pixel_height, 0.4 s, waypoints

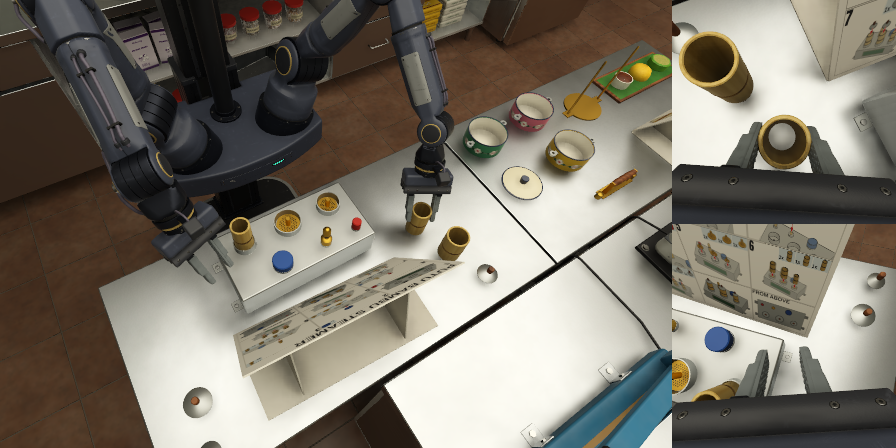R -180 719 317, 39 87 -31, -62 0 -78, 34. L 259 856 533, 1 89 -46, -100 0 -3, 48. Base. Camera 918, 5 86 51, 100 -6 0

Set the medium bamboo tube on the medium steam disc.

R217268199 L420210085500501500490 B500500500
